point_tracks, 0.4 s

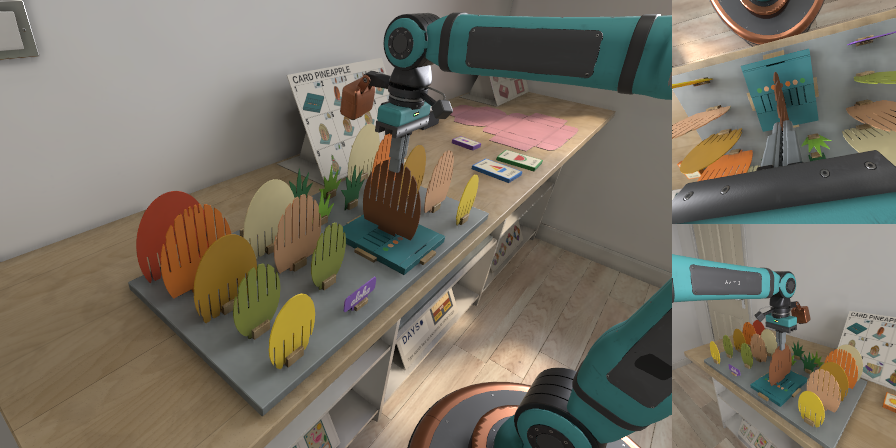R 118 -116 811, -6 84 53, -65 37 -66, 2. Camera 520, 6 -84 -53
0: (405.0, 102.4, 0.747)
1: (398.5, 162.2, 0.818)
2: (392.4, 165.2, 0.804)

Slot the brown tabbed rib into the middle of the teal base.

0: (404.7, 105.7, 0.751)
1: (398.2, 165.0, 0.821)
2: (392.5, 167.9, 0.808)
